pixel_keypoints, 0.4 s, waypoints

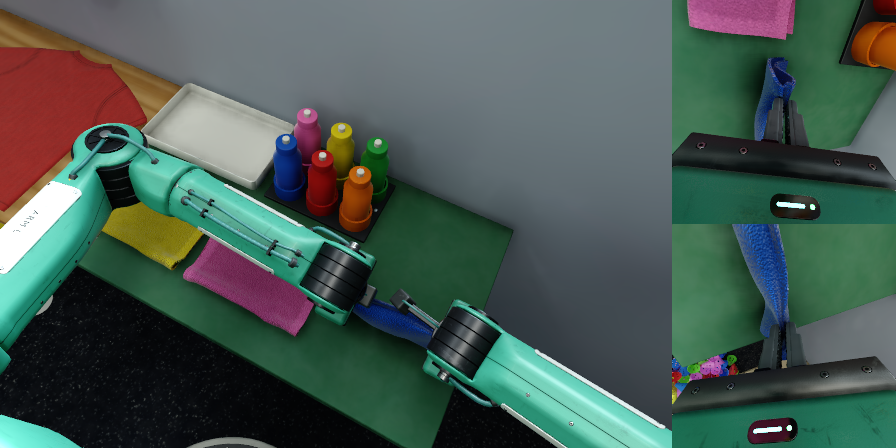R 179 189 761, 12 22 97, 45 -88 14, 7. L 28 113 798, 13 22 97, 45 -88 14, 4. Base. Camera 841, 4 -51 -86

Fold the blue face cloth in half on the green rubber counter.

R607709512598705513603687510 L497622513512614511506629513 B500500500
